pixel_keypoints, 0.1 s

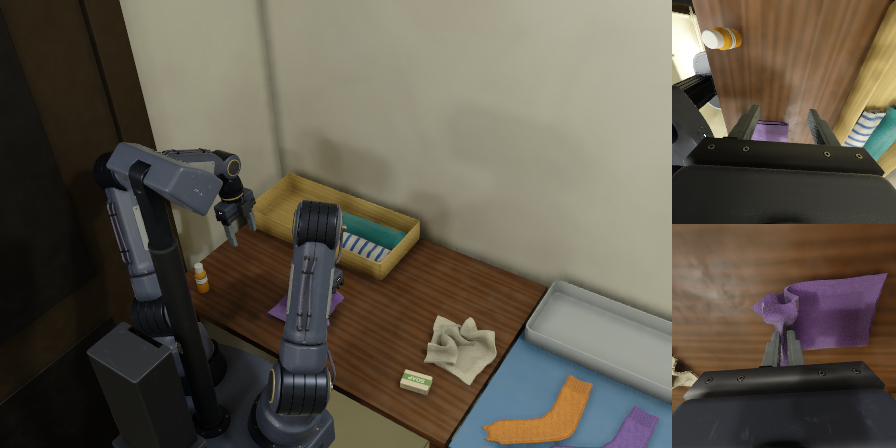R -29 208 1830, 10 80 59, -81 -28 51, 9. L -259 27 1930, 15 81 56, 57 -53 62, 70. Base. Camera 1376, -5 -78 -63

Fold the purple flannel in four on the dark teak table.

R477558502487613502481608500 L395455503415496503394522504 B500500500
